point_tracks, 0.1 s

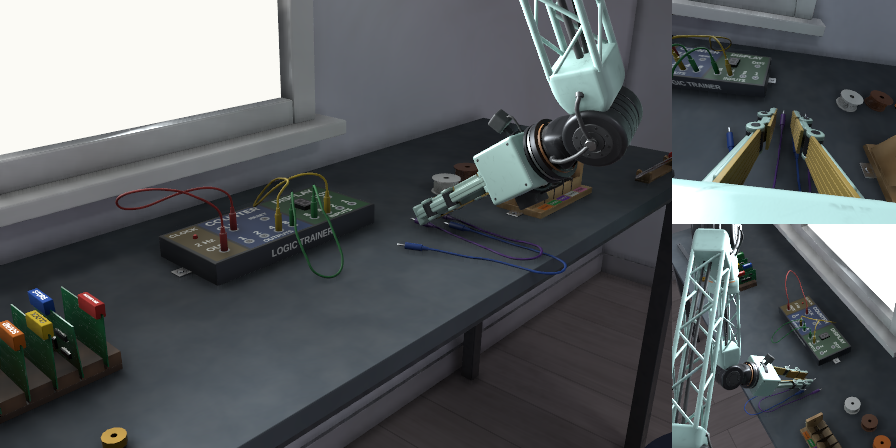R 168 -26 1207, -55 31 78, 74 -26 63, 30. Camera 466, -1 -93 -37
0: (484.5, 182.4, 1.114)
1: (424.6, 211.3, 1.192)
2: (443.6, 204.1, 1.223)

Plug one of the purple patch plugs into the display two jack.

0: (480.8, 187.8, 1.123)
1: (421.4, 216.3, 1.201)
2: (440.3, 209.0, 1.232)
